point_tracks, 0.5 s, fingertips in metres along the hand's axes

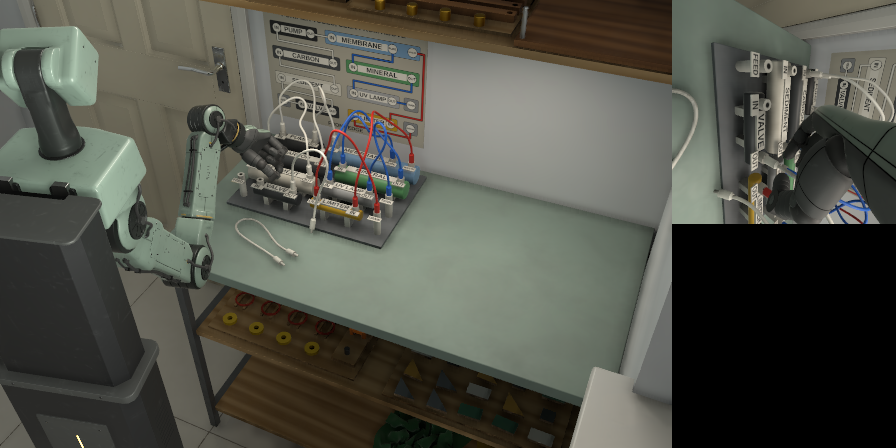R -137 -125 1875, 73 66 20, 9 -38 92, 12, tips 22 34 129, 23 79 130, 8 52 89, -13 48 79. Base. Camera 1249, -4 -76 -65
0: (246.0, 142.1, 1.851)
1: (280.2, 176.0, 1.860)
2: (282.2, 172.0, 1.890)
3 thumb: (0.022, 0.034, 0.129)
4 index: (0.023, 0.079, 0.130)
5 middle: (0.008, 0.052, 0.089)
6 ring: (-0.013, 0.048, 0.079)
base: (0.000, 0.000, 0.000)

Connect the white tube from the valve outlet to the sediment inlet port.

0: (247.9, 153.4, 1.811)
1: (284.9, 183.7, 1.850)
2: (282.3, 179.8, 1.878)
3 thumb: (0.023, 0.034, 0.129)
4 index: (0.023, 0.078, 0.130)
5 middle: (0.008, 0.052, 0.090)
